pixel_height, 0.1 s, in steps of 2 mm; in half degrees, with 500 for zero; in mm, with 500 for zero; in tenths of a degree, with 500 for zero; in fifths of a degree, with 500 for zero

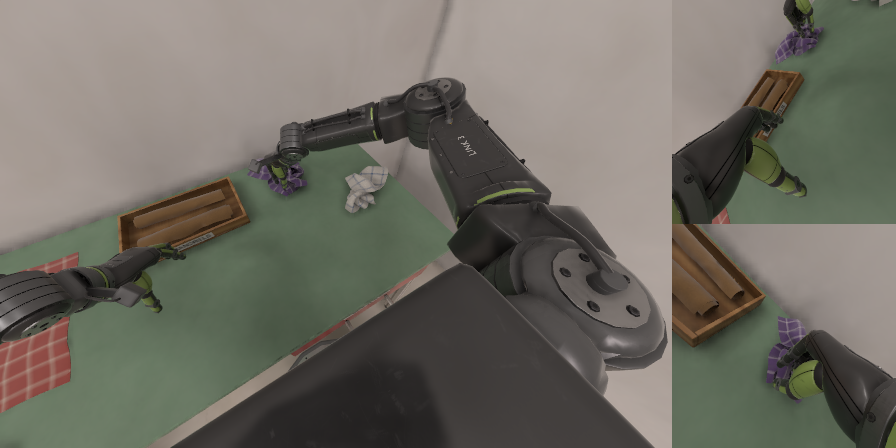R -176 508 517, 0 100 1, -67 -1 74, 7, tips 13 30 126, 19 63 128, 7 42 83, -10 38 70, -21 38 60. L -367 475 181, 0 100 0, 1 0 -100, 96, tips 15 12 123, 21 -106 124, 4 -106 126, -13 -107 122, -28 -104 102. Base. Head -30 55. Camera 1436, 0 82 57, 100 0 0

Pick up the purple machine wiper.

R279181464500500500584t501457497i503540497m496561542r495553554l496531549 L168279480t501500501i500500500m500500500r500500500l500500500 B500500500
